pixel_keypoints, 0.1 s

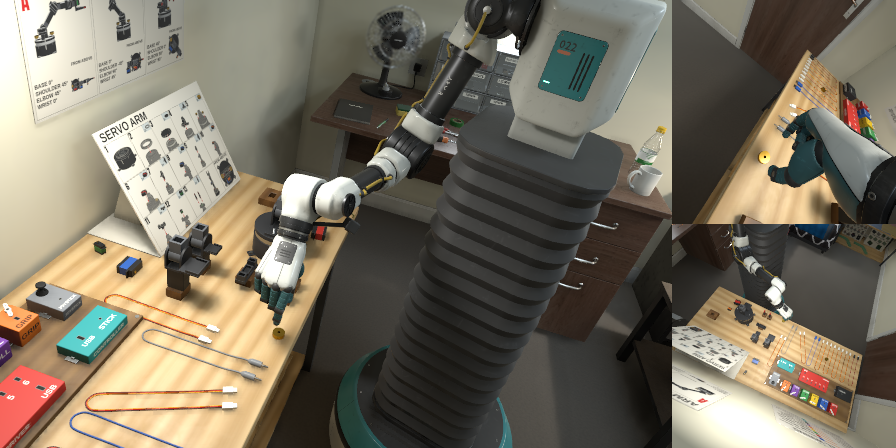R -102 161 965, -16 82 55, -25 51 -83, 32, tips 15 15 125, 15 80 125, 6 43 74, -10 40 66, -21 40 60. Base. Camera 758, 17 -82 -55

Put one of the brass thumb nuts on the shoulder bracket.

R451566515448626508441646519t500513498i501487499m500500498r500501498l500500498 B500500500
